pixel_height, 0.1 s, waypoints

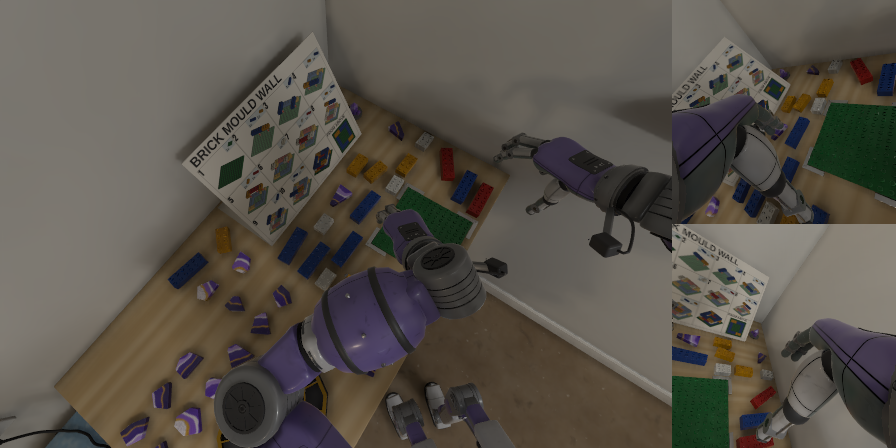R 303 482 258, -11 97 23, -43 -25 87, 90, tips 15 -7 124, 23 96 126, 6 100 125, -10 40 67. L 116 574 173, 0 100 0, 26 0 -97, 96, tips 15 12 123, 21 -106 124, 4 -106 125, -13 -107 122. Base. Camera 769, -2 94 35, 100 2 0

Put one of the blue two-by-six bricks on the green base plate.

R455192273492480494465t500520500i501486500m500480500r500500501 L377232269513508502500 B500500500
